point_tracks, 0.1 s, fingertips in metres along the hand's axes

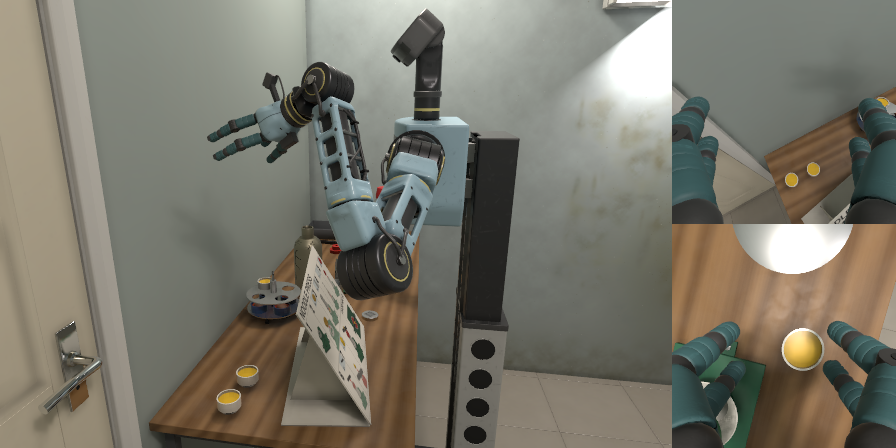R 187 105 1728, -4 76 65, 100 -2 7, 67, tips 19 -42 131, 19 42 131, -19 42 131, -19 -42 131. L -176 -146 873, -74 36 57, 59 -7 80, 112, tips 19 66 131, 19 -66 131, -19 -66 131, -19 66 131. Base. Camera 684, -1 -96 -28
0: (387.3, 226.6, 1.651)
1: (372.5, 250.7, 1.725)
2: (395.1, 250.2, 1.732)
3 thumb: (0.019, -0.042, 0.131)
4 index: (0.019, 0.042, 0.131)
5 middle: (-0.019, 0.042, 0.131)
6 ring: (-0.019, -0.042, 0.131)
10: (285.8, 116.5, 0.804)
11: (268.2, 149.1, 0.926)
12: (216.6, 144.9, 0.820)
13 thumb: (0.019, 0.066, 0.131)
14 index: (0.019, -0.066, 0.131)
15 middle: (-0.019, -0.066, 0.131)
16 ring: (-0.019, 0.066, 0.131)
base: (0.000, 0.000, 0.000)

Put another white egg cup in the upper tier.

0: (393.0, 232.4, 1.655)
1: (378.8, 255.6, 1.733)
2: (401.7, 255.5, 1.734)
4 index: (0.019, 0.041, 0.131)
5 middle: (-0.019, 0.043, 0.131)
10: (285.9, 116.4, 0.804)
11: (268.2, 149.1, 0.926)
12: (216.6, 144.8, 0.820)
